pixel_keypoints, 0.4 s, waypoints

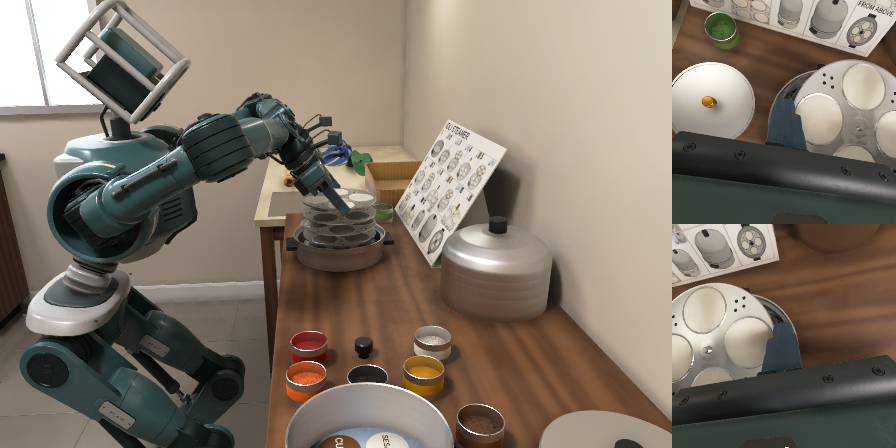R 16 -33 1121, 62 72 31, 10 32 -94, 0. L -4 -95 1298, 62 71 34, 12 34 -93, 0. Base. Camera 1315, -2 -94 -34

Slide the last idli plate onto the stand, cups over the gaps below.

R470415502506475503507479503 L467389500498446499497442499 B500500500
